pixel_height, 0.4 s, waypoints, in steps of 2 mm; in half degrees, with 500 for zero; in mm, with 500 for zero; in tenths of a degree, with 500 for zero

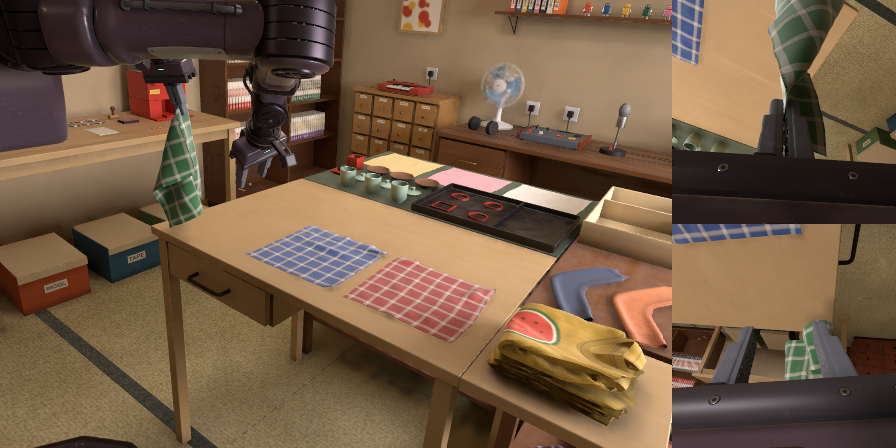R -166 337 1031, -25 83 50, -67 23 -71, 50. L -355 228 1173, 18 95 24, -95 10 30, 2. Base. Camera 1332, 2 39 92, 100 -6 0

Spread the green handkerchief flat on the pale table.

R246180490503498510500 L178108553504531508498 B500500500
